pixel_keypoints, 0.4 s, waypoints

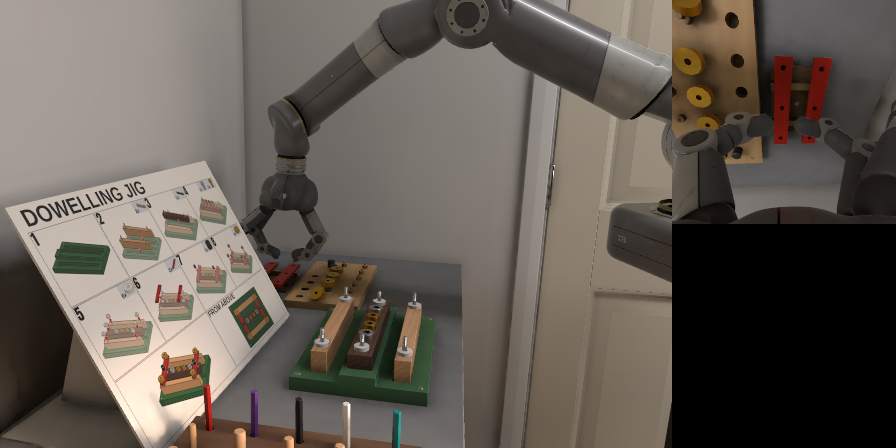R -101 68 1146, -8 97 24, -97 -13 19, 24, tips 0 -25 158, 30 124 157, 0 22 160, -30 124 157. Base. Camera 1243, 2 -97 -23

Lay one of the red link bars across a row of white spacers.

R452487505458575505438569505t500500500i500500500m500500500r500499500 B500500500
